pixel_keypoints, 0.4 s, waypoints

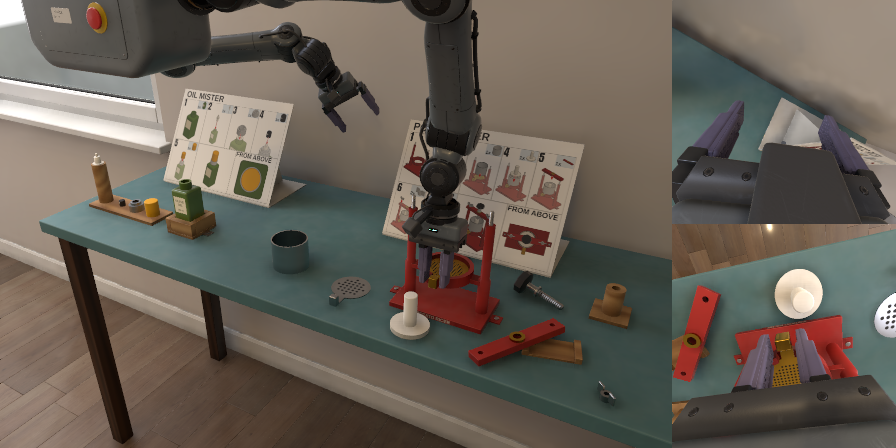R 187 101 1087, -1 92 39, -85 -21 48, 30. L 61 -283 1520, 56 60 57, 83 -36 -43, 94. Base. Camera 1549, -2 -89 -45

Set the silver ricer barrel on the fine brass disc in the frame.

R601465488618562480574545497 L496291500 B500500500
